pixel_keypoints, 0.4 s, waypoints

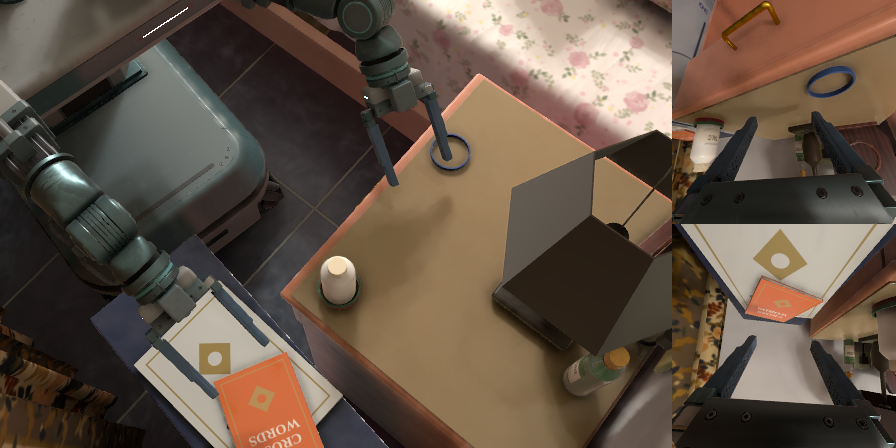R -131 181 935, 63 73 26, 69 -68 25, 80. L 124 -88 1076, 35 85 40, 89 -43 14, 80. Camera 1019, -3 -37 -93

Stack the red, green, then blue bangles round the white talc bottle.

R335609500 L582253518636337520583383517
